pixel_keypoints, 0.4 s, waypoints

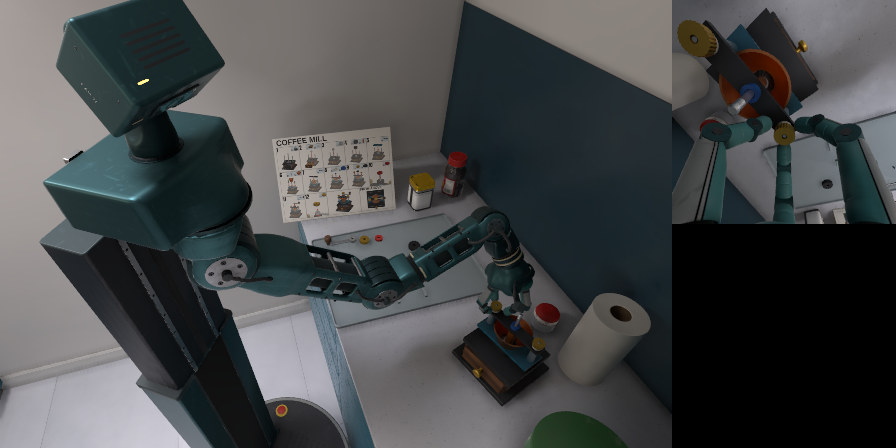R 386 195 959, 4 73 68, -81 -37 45, 31, tips 0 -25 152, 20 12 151, -20 11 150. Base. Camera 991, -4 -73 -68

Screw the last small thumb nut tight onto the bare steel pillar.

R671572499670619511646621487t500501501i501501501m498501501 B500500500
